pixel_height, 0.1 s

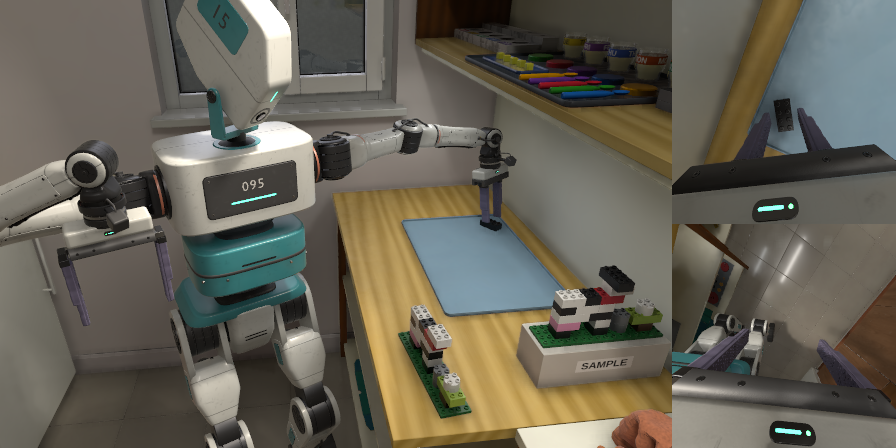R -374 512 720, 0 100 0, -88 0 -48, 128. L 494 730 1482, 10 99 -13, -78 0 -62, 50. Base. Camera 775, -1 45 89, 100 2 0

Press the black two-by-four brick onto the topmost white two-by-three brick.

R127303262 L490219030500500500500
